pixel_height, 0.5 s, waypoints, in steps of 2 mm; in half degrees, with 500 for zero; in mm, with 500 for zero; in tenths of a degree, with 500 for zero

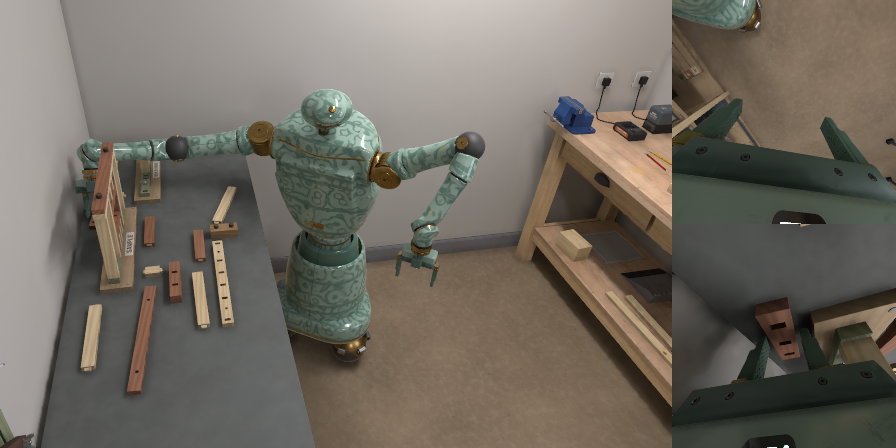R -739 1162 1540, 9 86 -49, 98 0 17, 44. L 356 1254 1404, 0 100 0, 93 0 -37, 110. Base. Camera 2021, 4 60 80, 100 -7 0

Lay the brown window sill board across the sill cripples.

R096213429500500500464 L414276383 B500500500
